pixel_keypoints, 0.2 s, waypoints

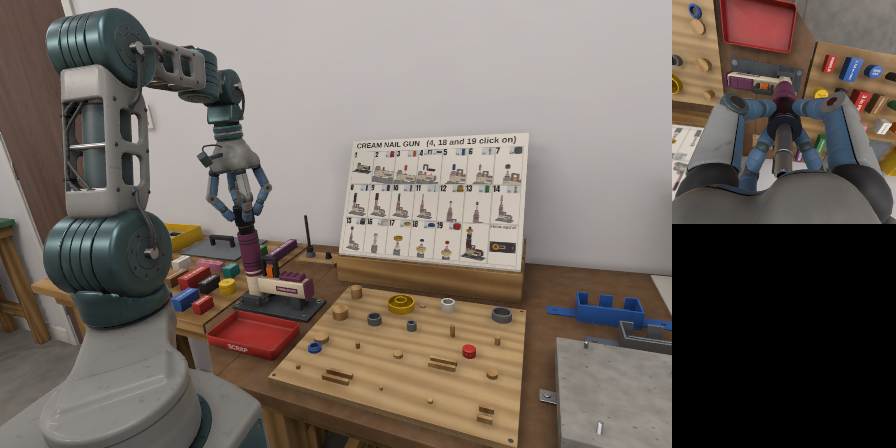R -208 -29 870, 11 94 31, -45 -23 86, 37, tips 0 -27 157, 28 0 157, 0 29 158, -28 0 157. Base. Camera 446, -11 -94 -31

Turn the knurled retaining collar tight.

R397399501405483506409475496t500514494i481500491m500478490r521500490 B500500500
